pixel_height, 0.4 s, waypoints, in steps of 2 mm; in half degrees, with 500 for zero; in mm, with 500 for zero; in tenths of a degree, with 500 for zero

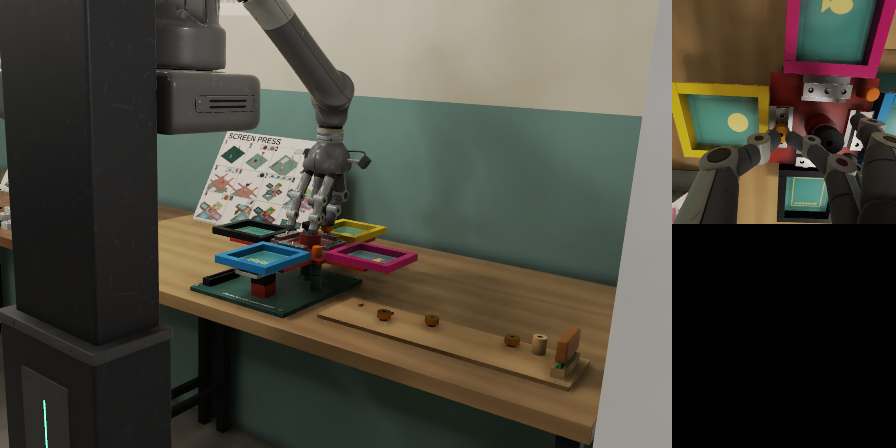R -6 328 1485, 0 100 0, -55 0 -83, 5, tips 0 -16 174, 30 95 176, 0 12 177, -30 95 176. Base. Camera 1267, 1 22 97, 100 -5 0

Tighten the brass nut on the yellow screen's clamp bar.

R325217468500555500520t500490502i500526484m500511502r500528483 B500500500
